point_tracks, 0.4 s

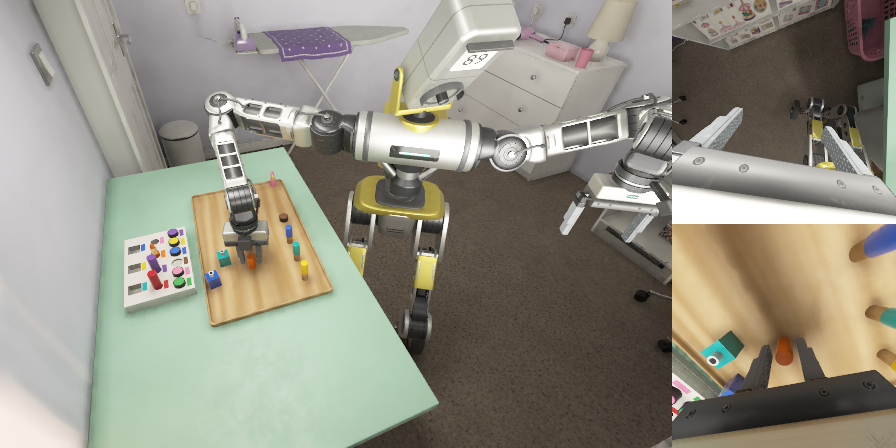R -235 96 998, -3 74 67, 100 -4 9, 35. L 530 15 730, -3 74 67, -99 -12 10, 110. Base. Camera 781, 3 -74 -67
0: (244.2, 225.8, 0.917)
1: (240.1, 258.0, 0.995)
2: (260.3, 257.1, 1.000)
10: (630.0, 181.8, 0.649)
11: (562.4, 226.3, 0.736)
12: (630.0, 234.3, 0.723)
base: (0.000, 0.000, 0.000)

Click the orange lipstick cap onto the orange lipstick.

0: (244.2, 225.8, 0.917)
1: (246.5, 257.7, 0.997)
2: (253.9, 257.4, 0.999)
